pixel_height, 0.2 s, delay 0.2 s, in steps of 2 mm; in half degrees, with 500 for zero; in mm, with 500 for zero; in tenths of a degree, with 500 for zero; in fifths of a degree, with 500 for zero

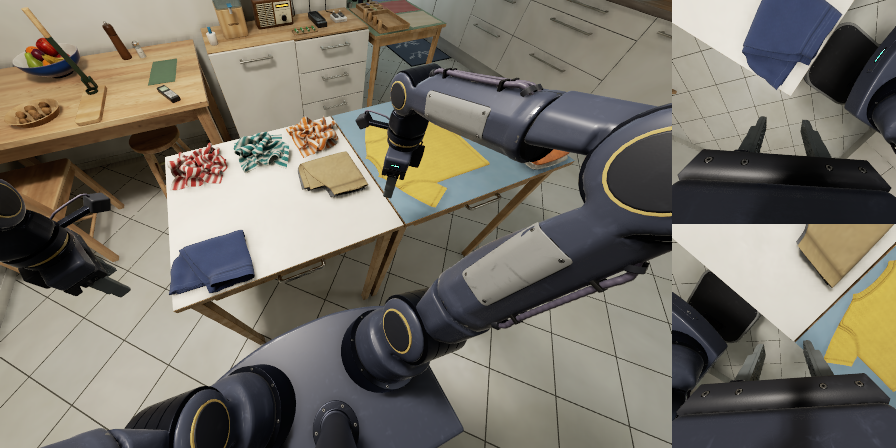R 134 440 407, 0 100 1, 34 -1 94, 55. L -415 440 163, 0 100 0, 76 0 -65, 49. Base. Head -23 57. Camera 1441, 0 84 55, 100 0 0

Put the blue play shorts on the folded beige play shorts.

R391182501 L113279501500500500500 B506425500
